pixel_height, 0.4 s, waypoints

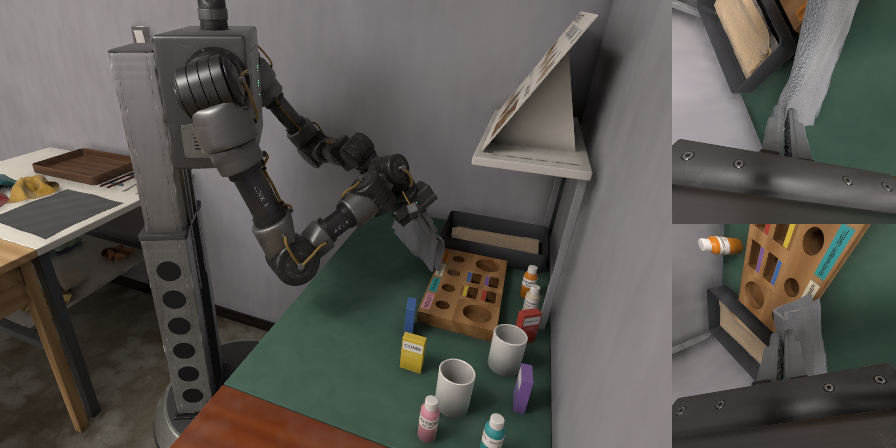R 250 521 998, 58 81 10, -76 59 -27, 4. L 193 521 1178, 63 77 10, -73 63 -27, 4. Base. Camera 668, 1 45 89, 100 -1 0

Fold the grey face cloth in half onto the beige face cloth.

R430229146500500500496 L399200146500500500496 B500500500
